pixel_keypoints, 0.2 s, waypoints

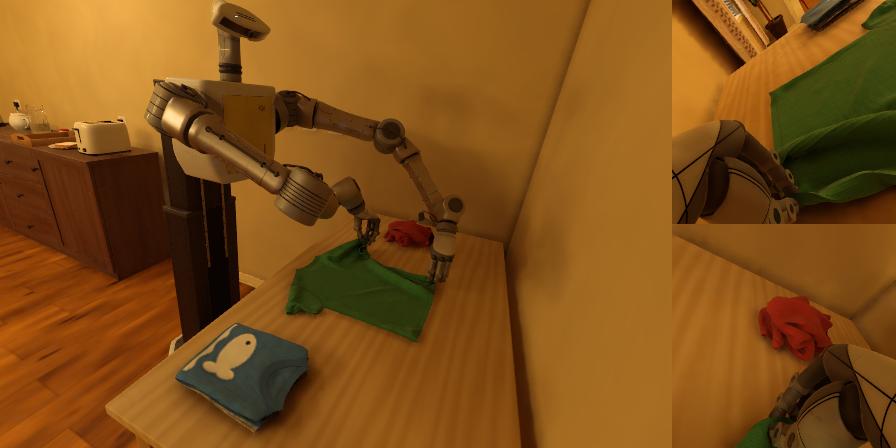R 100 58 1134, -8 92 39, 83 -16 54, 0, tips 19 50 131, 24 64 135, 6 61 134, -11 58 132. L 313 170 993, -8 93 37, 28 -33 90, 0, tips 19 -50 131, 25 -64 136, 6 -59 134, -11 -57 131. Base. Camera 1313, 8 -92 -39

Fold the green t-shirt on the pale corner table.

R530477500t502520490i497482493m500495498r500501500 L603526505595572509595579500t497513504i500499500m501495501r500493500 B501500500
